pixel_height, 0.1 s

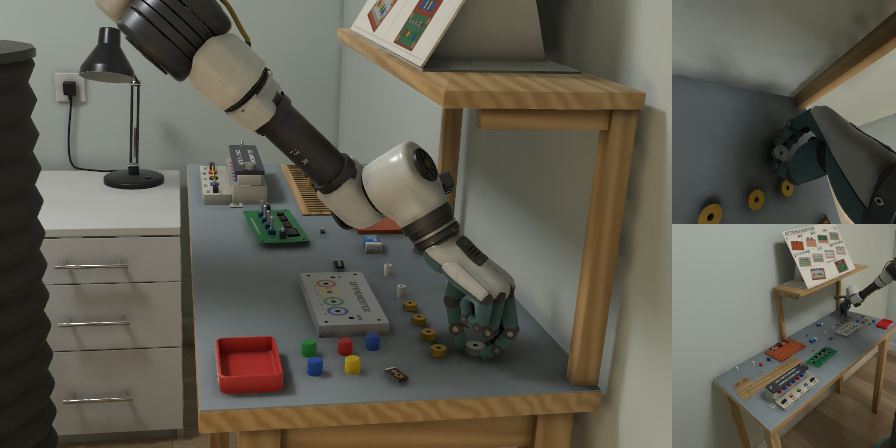R 190 458 973, 0 100 0, 90 0 -43, 17, tips 14 29 125, 24 60 126, 6 62 125, -10 40 64, -21 40 57. Base. Camera 474, 1 31 95, 100 -4 0

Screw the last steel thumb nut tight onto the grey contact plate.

R475341017500500500485t502513497i499493498m500494498r500500497l501500498 B500500500
